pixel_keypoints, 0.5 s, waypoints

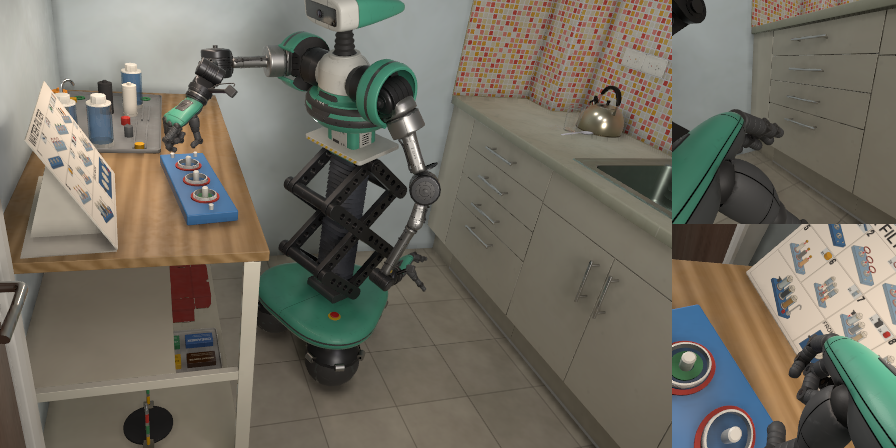R -405 -193 1479, -10 89 44, -60 30 -74, 30, tips 16 16 107, 16 78 107, 6 43 74, -10 40 66, -21 39 60. L 305 173 1948, 72 44 54, -9 83 -55, 96, tips 15 12 123, 21 -106 124, 4 -106 125, -13 -107 122, -28 -104 102. Base. Camera 1532, 12 -88 -47

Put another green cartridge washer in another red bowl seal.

R314250548323316542307316553t500500500i500500500m500500500r500500500l500500500 B500500500
